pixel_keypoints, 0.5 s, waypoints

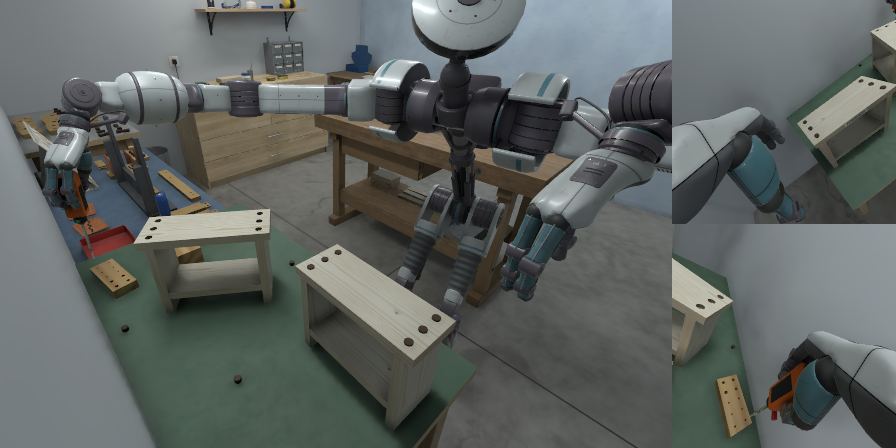R -647 -66 865, -11 89 44, 1 44 -90, 36, tips 8 32 151, 31 84 154, 7 92 155. L 291 59 492, 0 84 54, 81 -31 50, 100, tips 21 3 153, 30 -118 155, 6 -118 154. Base. Camera 646, 0 -85 -53

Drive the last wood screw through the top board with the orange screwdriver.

R238294378257376383245383394t505521496i500491498m500490497 L732448500721539498679583502t500500500i500500500m500500500 B500500500
